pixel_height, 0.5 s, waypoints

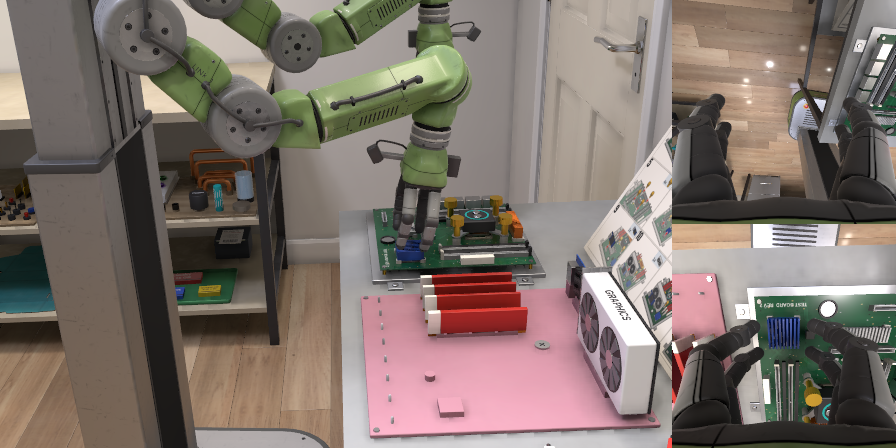R 97 532 1150, -18 98 0, -1 0 100, 52, tips 18 -34 147, 18 34 147, -18 34 147, -18 -34 147. L 173 420 1534, 0 100 0, 6 0 -100, 126, tips 18 74 147, 18 -74 147, -18 -74 147, -18 74 147. Base. Camera 588, -2 41 91, 100 4 0

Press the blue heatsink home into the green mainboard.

R409229062500500479499t500500500i500500500m500501500r500499500 L432097168500500500500 B500501500
